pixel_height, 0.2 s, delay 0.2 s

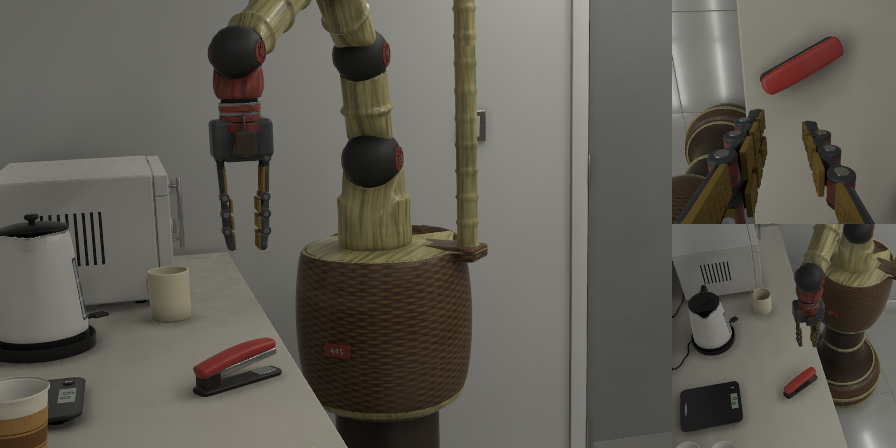R -149 256 1421, -1 100 0, -97 -1 -24, 33. Camera 477, -1 17 99, 100 4 0

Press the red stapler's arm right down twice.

R253275160499464500467
